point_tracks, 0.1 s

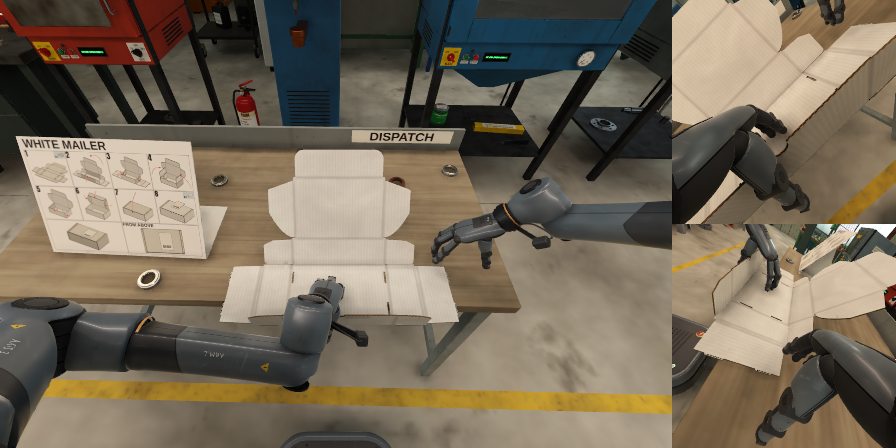R 310 90 729, -1 76 66, -97 -16 17, 96, tips 17 -13 122, 29 107 123, 6 107 124, -18 107 121. L -11 205 667, 0 67 75, -18 73 -66, 92, tips 16 6 124, 28 -99 124, 6 -107 123, -17 -101 121. Base. Head 0 50. Camera 1461, 0 -64 -76
0: (475.5, 222.7, 0.650)
1: (484.8, 263.4, 0.719)
2: (435.9, 255.1, 0.739)
3: (0.017, -0.013, 0.122)
4: (0.029, 0.107, 0.123)
5: (0.006, 0.107, 0.124)
6: (-0.018, 0.107, 0.121)
10: (329.9, 286.8, 0.578)
11: (325.4, 337.8, 0.630)
12: (334.8, 291.5, 0.704)
13: (0.016, 0.006, 0.124)
14: (0.028, -0.099, 0.124)
15: (0.006, -0.107, 0.123)
16: (-0.017, -0.101, 0.121)
base: (0.000, 0.000, 0.000)
head: (0.000, 0.872)

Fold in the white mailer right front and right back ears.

0: (475.2, 222.5, 0.652)
1: (484.5, 263.2, 0.720)
2: (435.8, 255.0, 0.740)
3: (0.017, -0.013, 0.121)
4: (0.029, 0.107, 0.124)
5: (0.006, 0.107, 0.125)
10: (329.8, 286.4, 0.587)
11: (325.6, 336.0, 0.639)
12: (333.9, 295.4, 0.708)
13: (0.016, -0.003, 0.125)
14: (0.028, -0.094, 0.125)
15: (0.006, -0.102, 0.125)
16: (-0.017, -0.095, 0.121)
